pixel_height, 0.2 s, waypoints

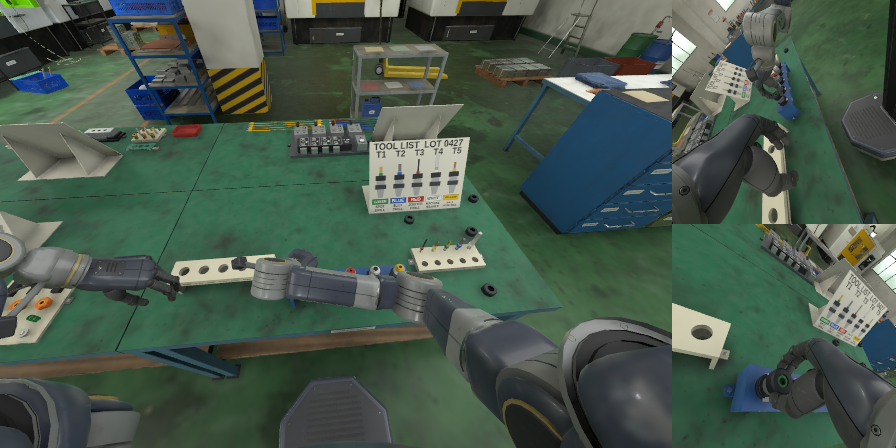R -105 598 307, 0 100 0, 27 0 96, 34, tips 15 22 124, 24 71 125, 6 72 125, -10 43 56, -22 42 51. L -398 488 195, 0 100 0, -94 0 -34, 40, tips 15 -19 124, 24 -74 125, 7 -74 125, -10 -40 66, -21 -39 60. Base. Camera 741, 0 77 64, 100 0 0

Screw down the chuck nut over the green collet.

R299274144500477500509t500494500i500506500m500506500r500500500l501500500 L156297253501500501501t500500500i500500500m500500500r500500499l500500500 B500500500
